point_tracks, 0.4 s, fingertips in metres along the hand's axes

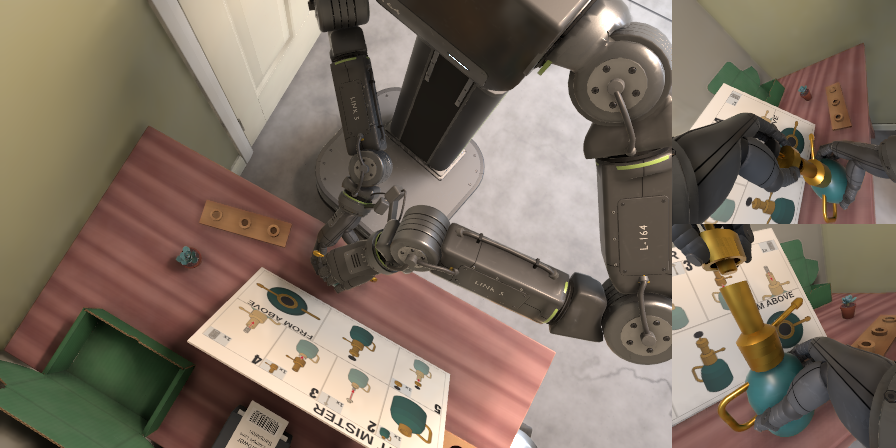R 14 85 1064, 24 88 40, -96 28 -5, 68, tips 14 -4 105, 19 77 106, 5 78 106, -9 77 102, -24 76 92. L 17 62 920, 0 17 99, 96 -27 5, 25, tips 13 -23 104, 18 -60 105, 3 -61 105, -10 -55 102, -23 -57 92. Base. Camera 1106, 0 -16 -99
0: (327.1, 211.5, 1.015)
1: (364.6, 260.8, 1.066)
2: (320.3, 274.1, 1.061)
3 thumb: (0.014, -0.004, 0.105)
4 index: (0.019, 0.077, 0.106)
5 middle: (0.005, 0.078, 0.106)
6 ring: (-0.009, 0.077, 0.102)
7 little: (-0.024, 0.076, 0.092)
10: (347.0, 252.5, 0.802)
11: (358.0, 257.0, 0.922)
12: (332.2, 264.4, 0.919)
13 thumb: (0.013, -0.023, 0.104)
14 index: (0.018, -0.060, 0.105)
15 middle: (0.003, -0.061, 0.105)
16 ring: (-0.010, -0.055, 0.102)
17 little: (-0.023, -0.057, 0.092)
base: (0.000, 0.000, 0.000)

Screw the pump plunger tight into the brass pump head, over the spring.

0: (326.6, 211.7, 1.019)
1: (360.2, 261.9, 1.069)
2: (323.8, 272.8, 1.066)
3 thumb: (0.011, 0.041, 0.101)
4 index: (0.016, 0.051, 0.104)
5 middle: (0.004, 0.065, 0.105)
6 ring: (-0.009, 0.070, 0.102)
10: (349.5, 251.4, 0.807)
11: (354.6, 257.8, 0.927)
12: (337.4, 262.6, 0.925)
13 thumb: (0.015, -0.041, 0.098)
14 index: (0.017, -0.048, 0.102)
15 middle: (0.004, -0.054, 0.103)
17 little: (-0.023, -0.056, 0.092)
